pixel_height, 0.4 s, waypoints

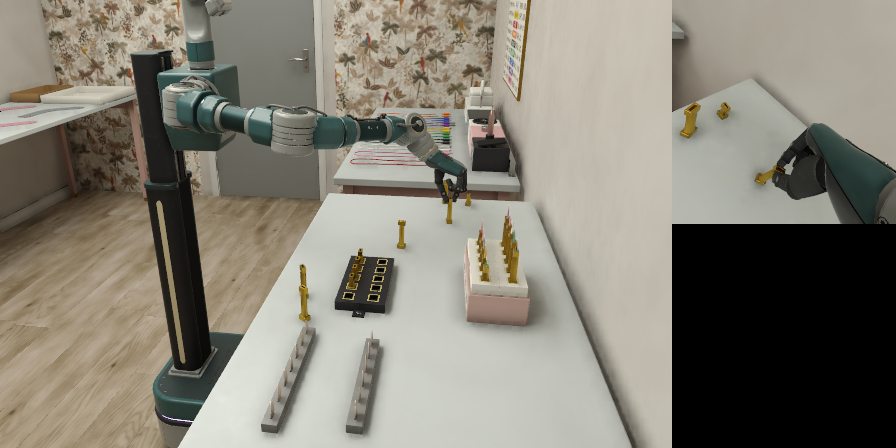R 296 505 1376, 7 100 -1, 99 -7 -9, 0, tips 15 35 125, 16 55 126, 7 44 73, -10 41 65, -21 39 59. Base. Camera 579, -1 39 92, 100 2 0

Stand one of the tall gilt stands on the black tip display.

R449195079t501502499i500497499m500500498r500500498l501500498
